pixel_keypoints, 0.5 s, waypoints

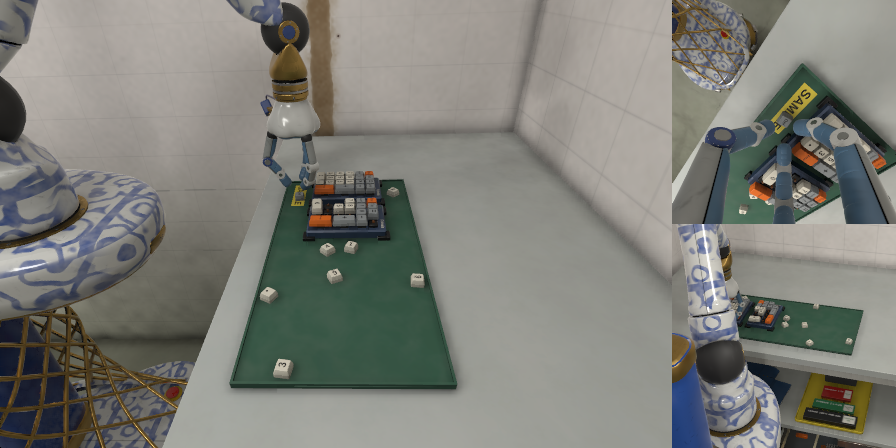R -71 -85 733, 3 85 53, 99 -10 10, 26, tips 0 -20 146, 18 11 146, -18 11 147. Base. Camera 372, -3 -84 -54

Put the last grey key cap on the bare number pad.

R457358524452450523473447521t500500500i499500500m500500500 B500500500
